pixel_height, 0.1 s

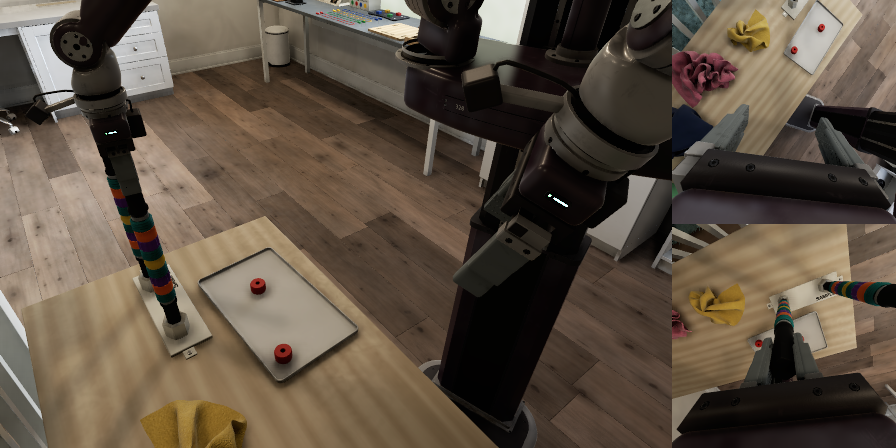R -341 383 633, 1 100 0, -44 0 90, 28. L 143 261 325, -29 92 28, 47 -12 87, 94. Base. Camera 763, 0 60 80, 100 0 0

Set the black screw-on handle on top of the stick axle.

R129182378499500499514 L488239502
